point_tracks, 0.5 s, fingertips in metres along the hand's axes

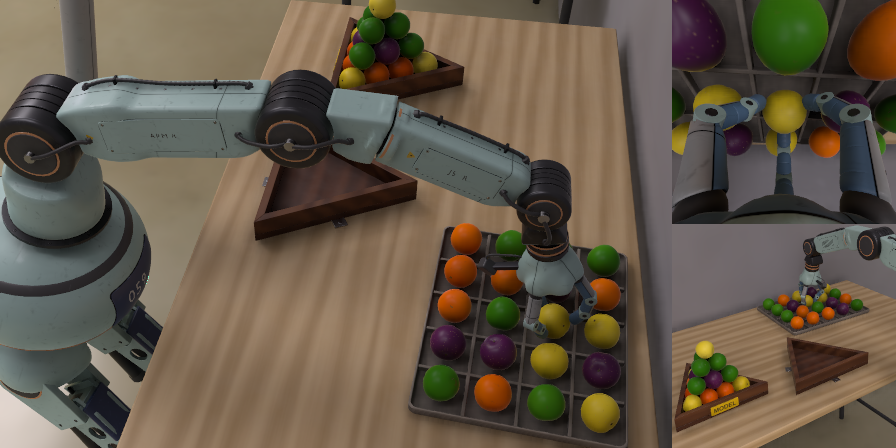R 334 143 1383, 21 72 66, 63 -61 48, 47, tips 0 -31 146, 28 16 146, -27 15 146. Base. Camera 1113, 0 -71 -70
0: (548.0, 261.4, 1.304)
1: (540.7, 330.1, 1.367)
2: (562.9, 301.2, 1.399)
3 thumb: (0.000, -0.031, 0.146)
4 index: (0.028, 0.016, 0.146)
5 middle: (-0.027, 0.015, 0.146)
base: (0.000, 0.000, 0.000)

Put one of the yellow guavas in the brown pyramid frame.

0: (535.6, 228.8, 1.288)
1: (530.7, 296.2, 1.355)
2: (548.4, 274.1, 1.380)
3 thumb: (0.000, -0.024, 0.144)
4 index: (0.017, 0.010, 0.143)
5 middle: (-0.017, 0.010, 0.143)
